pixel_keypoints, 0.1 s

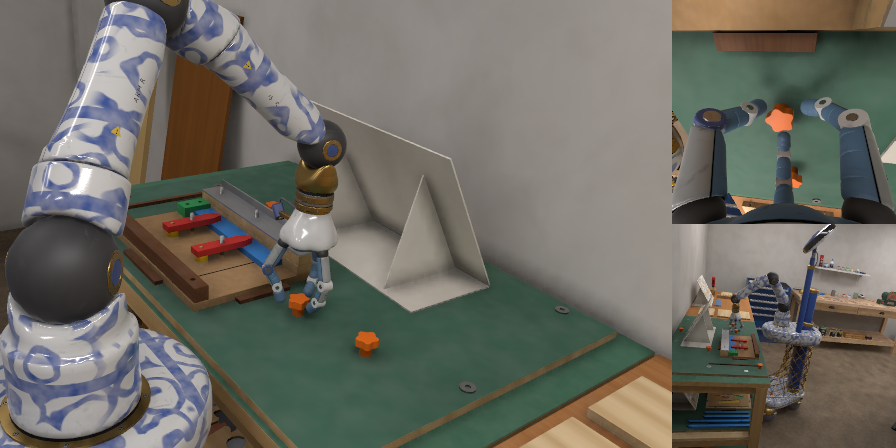R -57 116 1111, -14 94 32, 98 9 18, 46, tips 0 -31 146, 26 15 146, -27 15 147. Base. Camera 593, 8 -92 -39

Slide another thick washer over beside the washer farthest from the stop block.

R474496498443597497486602498i500501500m500500500 B500500500
